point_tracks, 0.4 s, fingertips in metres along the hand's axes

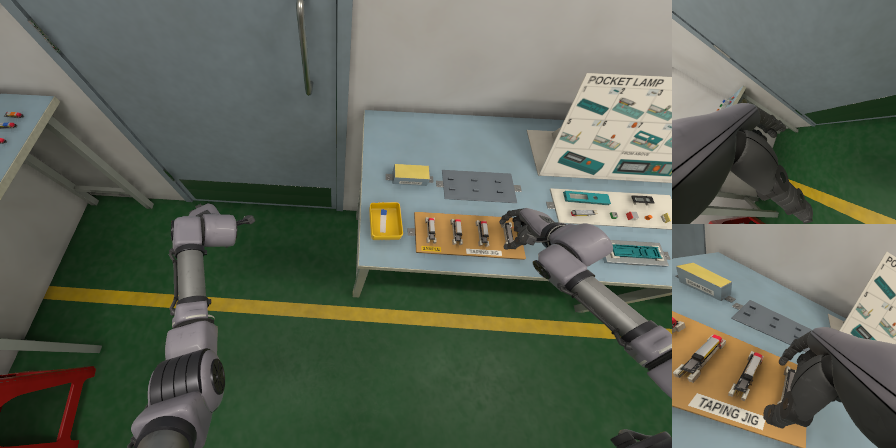R 476 26 832, -18 40 90, 19 -88 43, 39, tips 15 9 124, 24 84 126, 5 43 74, -11 40 66, -27 38 59. L -356 13 886, -20 44 88, 60 76 -24, 96, tips 15 12 123, 26 -105 124, 5 -106 125, -16 -106 122, -40 -102 103. Base. Camera 1644, 0 -42 -91
0: (540.7, 214.0, 0.724)
1: (507.0, 242.2, 0.819)
2: (505.8, 223.1, 0.845)
3 thumb: (0.015, 0.009, 0.124)
4 index: (0.024, 0.084, 0.126)
5 middle: (0.005, 0.043, 0.074)
6 ring: (-0.011, 0.040, 0.066)
7 little: (-0.027, 0.038, 0.059)
10: (207.6, 207.9, 0.780)
11: (224.7, 242.6, 0.872)
12: (205.0, 212.6, 0.900)
13 thumb: (0.015, 0.012, 0.123)
14 index: (0.026, -0.105, 0.124)
15 middle: (0.005, -0.106, 0.125)
16 ring: (-0.016, -0.106, 0.122)
17 little: (-0.040, -0.102, 0.103)
base: (0.000, 0.000, 0.000)

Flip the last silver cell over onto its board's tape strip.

0: (567.0, 212.5, 0.738)
1: (522.2, 238.3, 0.824)
2: (520.0, 219.8, 0.851)
3 thumb: (0.015, 0.010, 0.124)
4 index: (0.024, 0.083, 0.126)
10: (207.5, 207.9, 0.781)
11: (224.6, 242.7, 0.872)
12: (204.9, 212.6, 0.900)
